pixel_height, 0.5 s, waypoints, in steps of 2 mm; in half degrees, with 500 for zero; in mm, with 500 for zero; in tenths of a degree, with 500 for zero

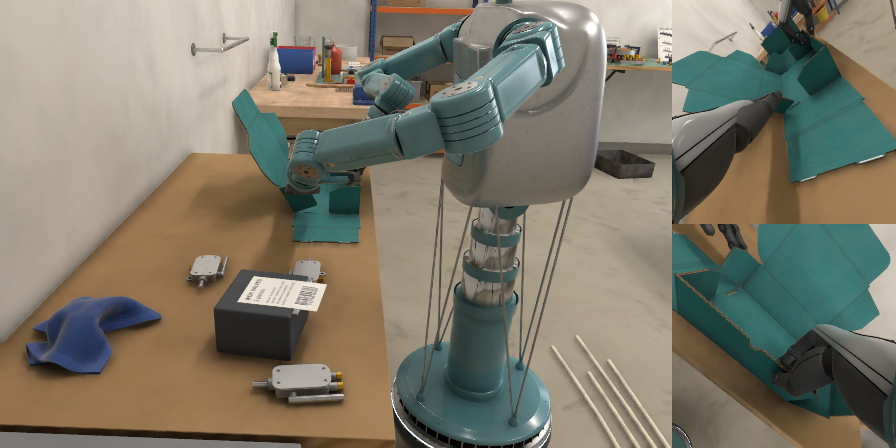R 62 426 1335, 5 100 0, -100 5 -1, 0, tips 16 38 123, 21 50 125, 5 51 124. L -59 448 1044, -4 99 12, 27 12 -95, 29, tips 56 -104 74, 26 -142 98, 4 -154 102. Base. Camera 1331, 1 40 92, 100 -2 0

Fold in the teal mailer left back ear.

R356172449501500499500t505526488i497477487m500496498 L306201459466513492501t500499501i501499498m500501500 B500500500
